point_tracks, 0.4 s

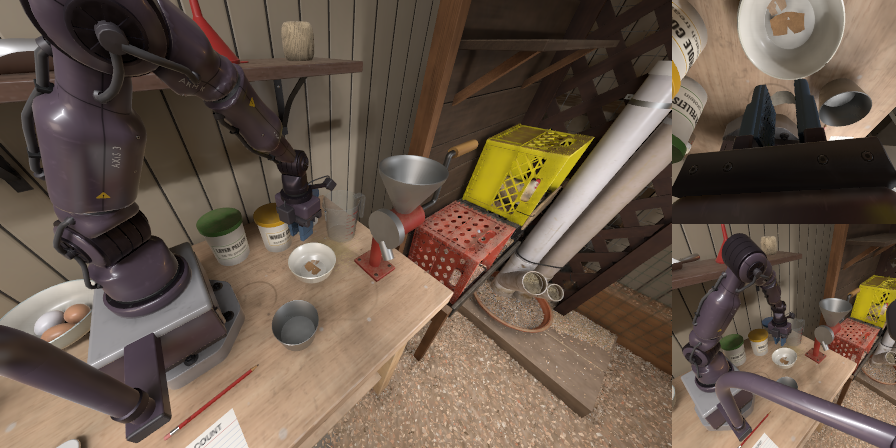R -87 17 563, 0 77 64, 82 36 -44, 22. Camera 537, 0 -77 -63
0: (295.0, 188.3, 0.486)
1: (294.2, 226.8, 0.572)
2: (306.9, 233.1, 0.553)

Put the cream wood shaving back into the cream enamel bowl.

0: (298.9, 188.4, 0.482)
1: (298.0, 227.2, 0.568)
2: (309.7, 234.0, 0.548)
